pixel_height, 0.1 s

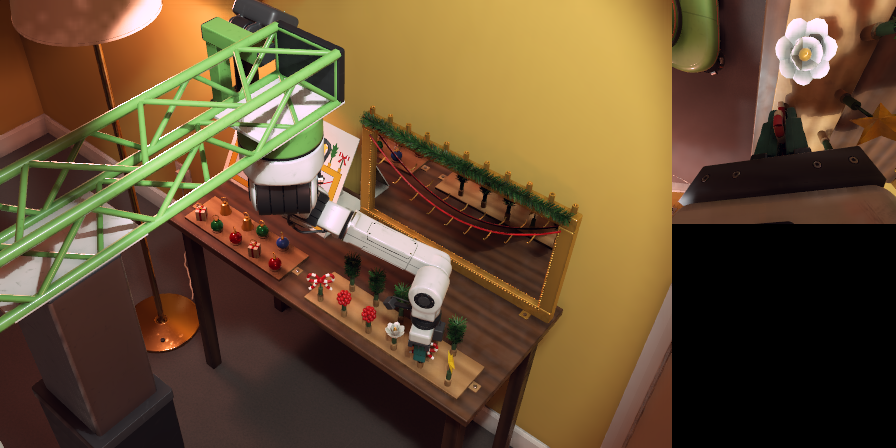R 198 1486 1134, 0 100 0, 32 0 95, 12. Base. Camera 1545, 0 69 73, 100 0 0

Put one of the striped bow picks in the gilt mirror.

R420347079500500500488 B500500500
